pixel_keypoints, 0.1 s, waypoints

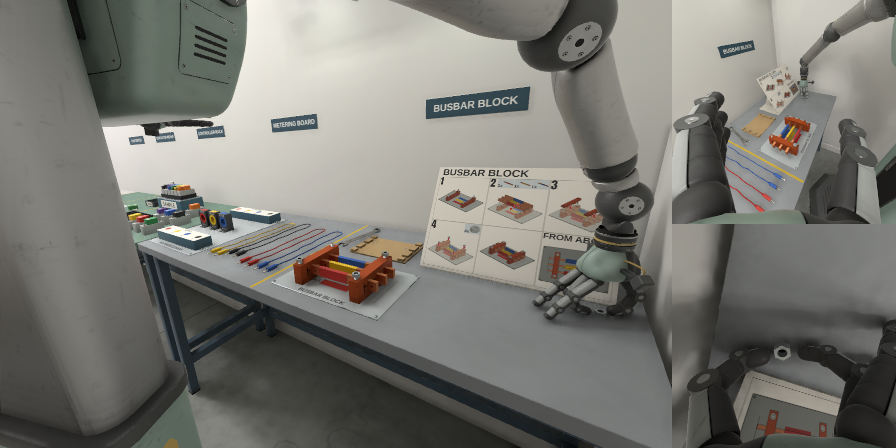R 528 181 607, 7 95 30, -99 3 15, 28, tips 0 -24 129, 23 103 129, 0 22 130, -23 103 129. L -367 -268 763, 99 12 -9, -14 43 -89, 126, tips 0 76 145, 23 -74 147, 0 -74 147, -23 -74 147. Base. Camera 387, -7 -95 -29

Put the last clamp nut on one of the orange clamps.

R772551497772633498748632497t500500500i500500500m500501500r500500500 L311335500337346500370336500 B500500500
